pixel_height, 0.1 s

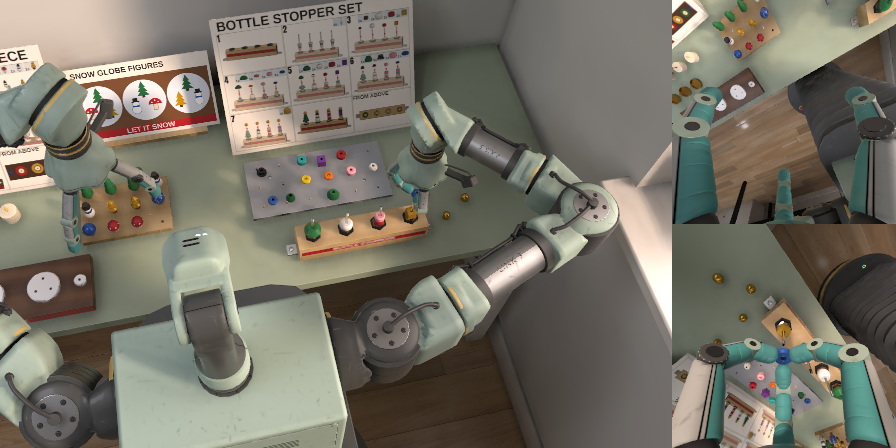R 190 1171 694, 1 100 0, -84 0 -54, 15, tips 0 -16 132, 13 8 132, -13 7 132. L -331 940 540, 0 100 0, 98 0 22, 142, tips 0 82 147, 71 -41 147, -71 -41 147. Base. Camera 1315, 3 88 47, 100 -3 0

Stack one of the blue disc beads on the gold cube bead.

R414197130500500500486t500505497i495495496m505496497 L099198375 B500500500
